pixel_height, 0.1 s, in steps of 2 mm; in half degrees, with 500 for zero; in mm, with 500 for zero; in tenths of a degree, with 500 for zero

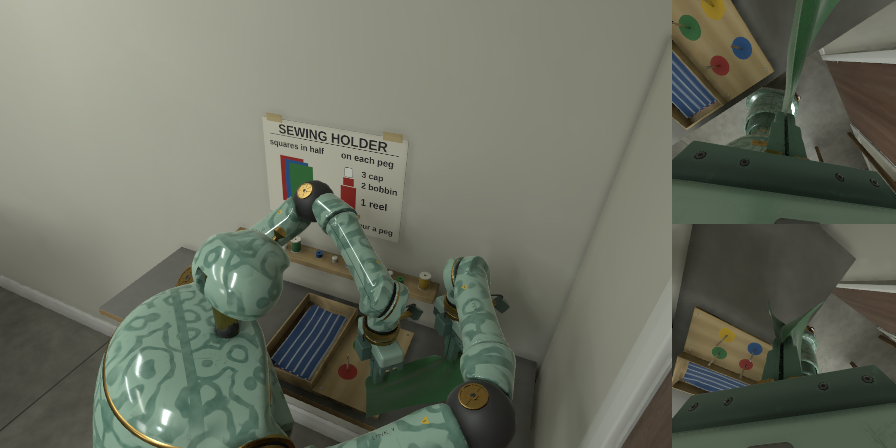R 252 726 632, 0 100 -1, 33 -1 -95, 2. L 87 723 570, 0 100 0, 34 0 -94, 2. Base. Camera 1749, 0 53 85, 100 -1 0

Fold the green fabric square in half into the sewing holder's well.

R450352512500500500499 L376375513500500500499 B500500500
